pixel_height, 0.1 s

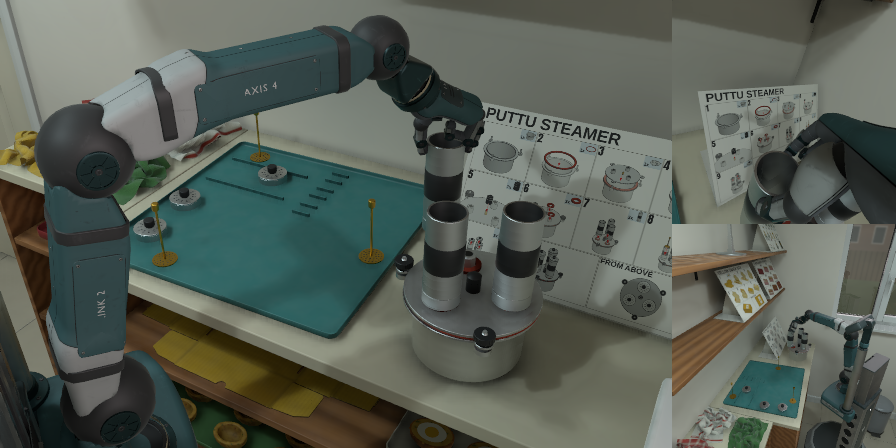R 153 481 921, -2 92 39, 100 0 5, 33, tips 15 13 124, 15 78 125, 6 45 63. Base. Camera 781, -1 56 83, 100 2 0

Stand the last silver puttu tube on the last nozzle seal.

R473160297500510500485t501514499i501486498m500500500 B500500500
